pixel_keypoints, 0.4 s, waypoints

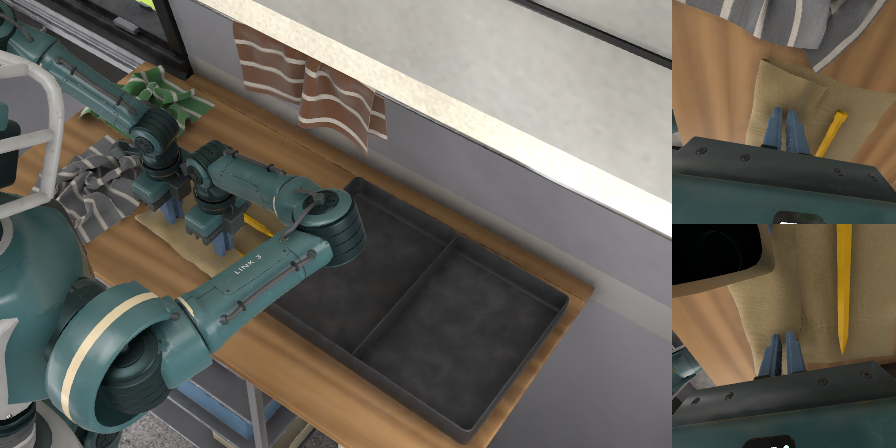R -196 38 1594, -1 63 78, 61 -61 50, 8. L -290 -19 1640, 1 62 78, 61 -62 49, 8. Base. Camera 1290, 0 -63 -78

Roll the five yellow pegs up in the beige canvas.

R381466501381542501393524502 L328417501344476502332492500 B500500500
